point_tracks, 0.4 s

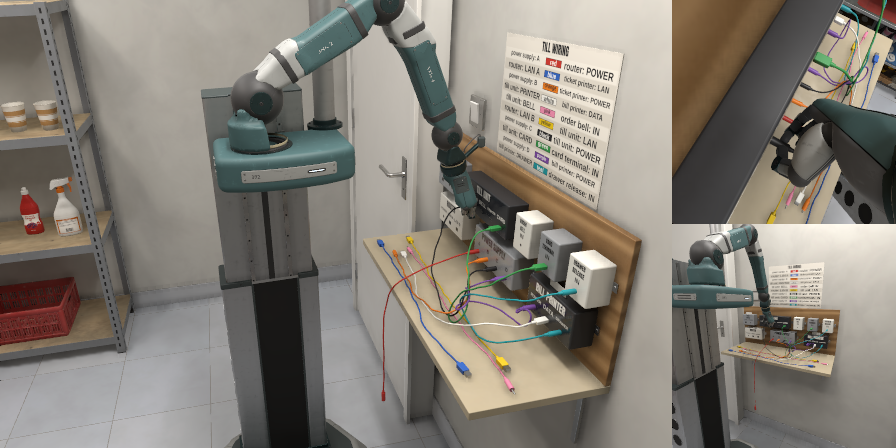R 354 -44 1503, 22 38 90, 18 89 -42, 0, tips 17 36 106, 18 56 109, 7 45 62. Base. Camera 1664, -3 -91 -41
0: (465.1, 187.4, 1.396)
1: (464.6, 203.7, 1.508)
2: (466.6, 210.1, 1.499)
3: (0.017, 0.036, 0.106)
4: (0.018, 0.056, 0.109)
5: (0.007, 0.045, 0.062)
base: (0.000, 0.000, 0.000)

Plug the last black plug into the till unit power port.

0: (464.7, 187.4, 1.395)
1: (463.7, 202.1, 1.509)
2: (466.8, 211.9, 1.496)
3: (0.017, 0.027, 0.108)
4: (0.018, 0.066, 0.108)
5: (0.007, 0.044, 0.065)
